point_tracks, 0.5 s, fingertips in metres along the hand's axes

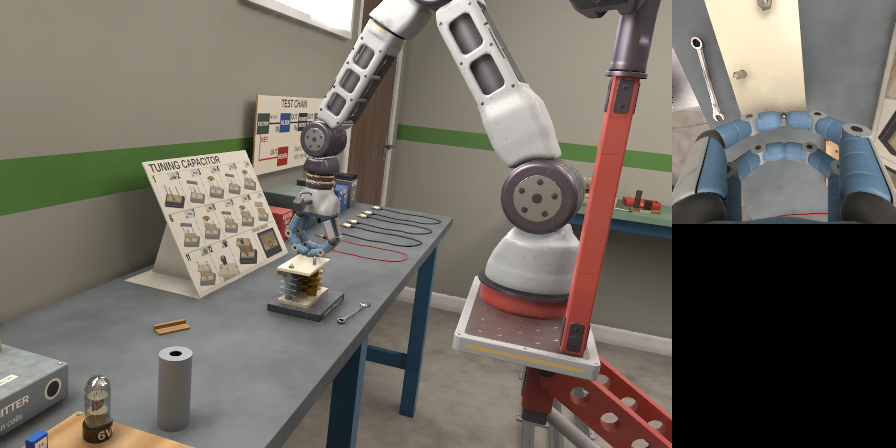R -50 67 1265, -10 97 22, -89 -19 41, 4, tips 19 -10 131, 18 10 132, -18 5 129, -18 -6 129. Base. Camera 442, 9 -97 -22
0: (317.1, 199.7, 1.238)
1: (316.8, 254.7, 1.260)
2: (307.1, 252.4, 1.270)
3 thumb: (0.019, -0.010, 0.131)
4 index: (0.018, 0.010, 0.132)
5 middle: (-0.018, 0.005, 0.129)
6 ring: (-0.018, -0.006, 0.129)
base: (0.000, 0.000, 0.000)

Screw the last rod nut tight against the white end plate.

0: (318.9, 200.1, 1.235)
1: (317.1, 255.3, 1.256)
2: (310.3, 252.9, 1.268)
3 thumb: (0.018, 0.009, 0.116)
4 index: (0.019, -0.019, 0.107)
5 middle: (-0.018, -0.019, 0.109)
6 ring: (-0.018, 0.019, 0.109)
